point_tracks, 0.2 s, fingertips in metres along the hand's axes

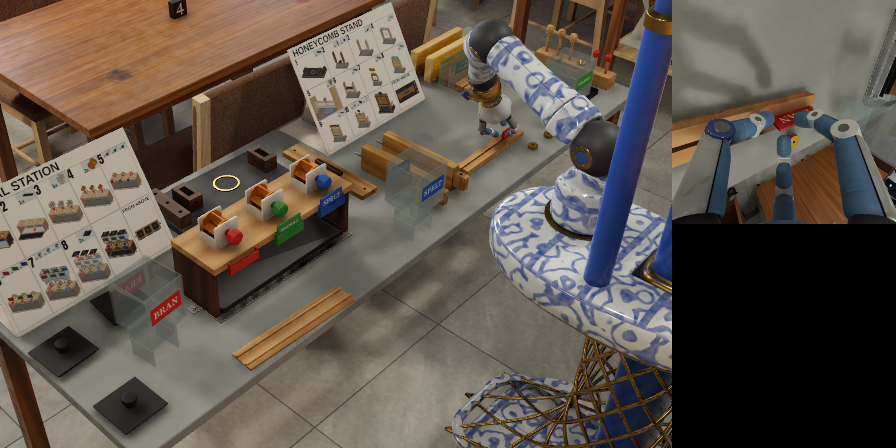R 455 -260 2422, 36 43 83, 87 -48 -12, 27, tips 0 -21 147, 18 11 146, -19 11 147. Base. Camera 1342, 1 -79 -62
0: (492.4, 104.2, 2.322)
1: (494.0, 132.2, 2.425)
2: (509.2, 123.8, 2.419)
3 thumb: (0.000, -0.021, 0.147)
4 index: (0.018, 0.011, 0.146)
5 middle: (-0.019, 0.011, 0.147)
base: (0.000, 0.000, 0.000)

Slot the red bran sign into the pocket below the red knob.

0: (493.2, 106.3, 2.331)
1: (494.6, 134.0, 2.434)
2: (509.8, 125.6, 2.428)
4 index: (0.019, 0.011, 0.147)
